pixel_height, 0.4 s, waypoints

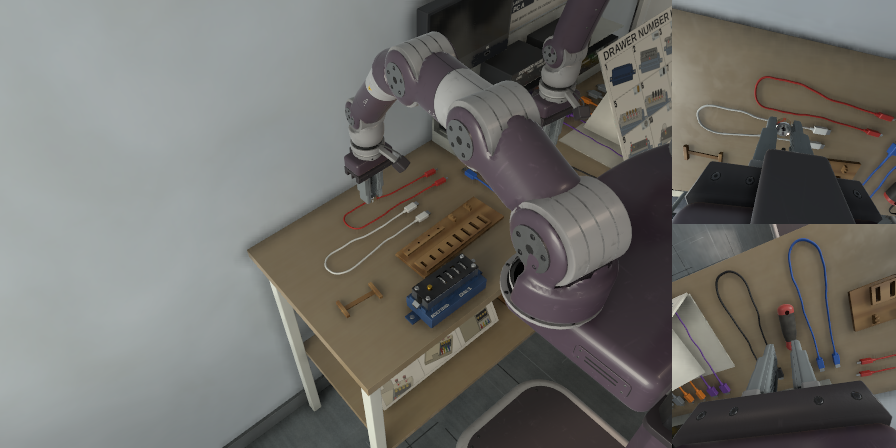R 379 816 969, 0 100 -1, -88 0 -48, 22. L -14 856 888, -1 100 1, 80 0 60, 22. Base. Camera 940, -8 73 68, 99 11 0

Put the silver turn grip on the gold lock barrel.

R545140123500500500500 L390210114499500499478 B501500500
